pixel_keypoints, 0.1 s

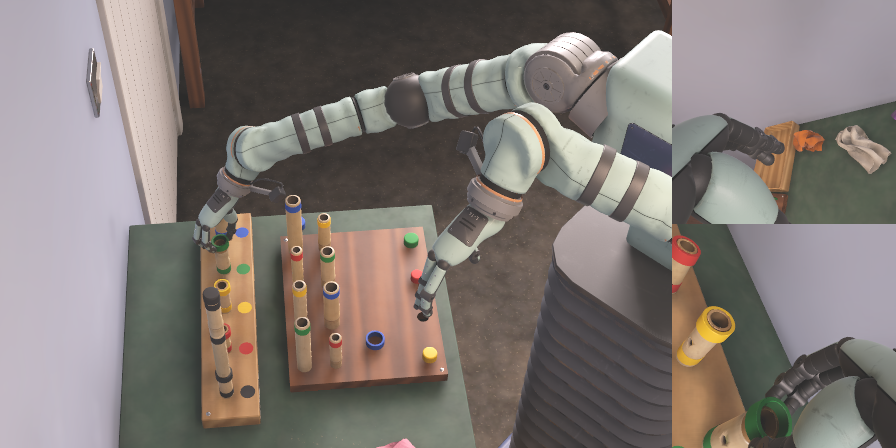R -215 32 2022, 2 64 77, -82 45 -35, 24, tips 12 19 104, 20 56 105, 5 56 105. L 137 69 1336, 1 64 77, 69 -56 46, 81, tips 13 10 103, 18 -89 104, 3 -90 105. Base. Camera 1668, -1 -64 -77

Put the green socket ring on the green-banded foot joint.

R376461501390520500377530502t501515496i499493498m500493497 L619488500 B500500500
